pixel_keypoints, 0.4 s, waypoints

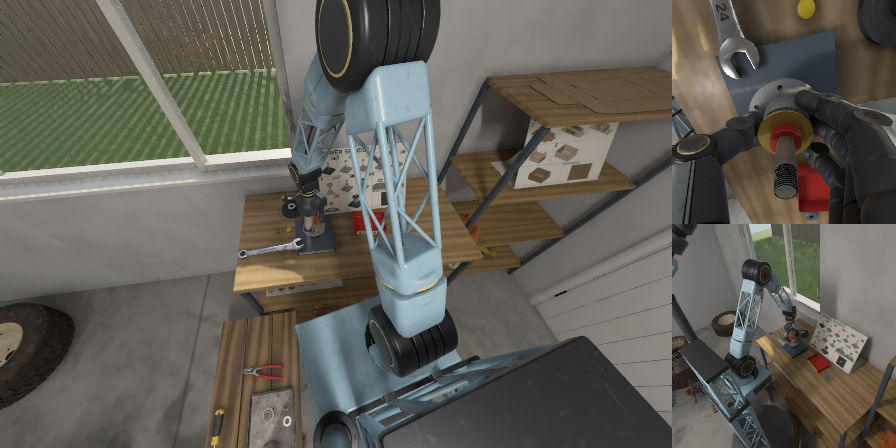R -96 -5 931, 1 60 80, 12 -79 60, 47, tips 0 -33 176, 30 20 176, 0 37 179, -30 21 177. Camera 854, 0 -60 -80

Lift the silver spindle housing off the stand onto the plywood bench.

R472456459474494468477479459t500519494i500496499m500484496r500494498
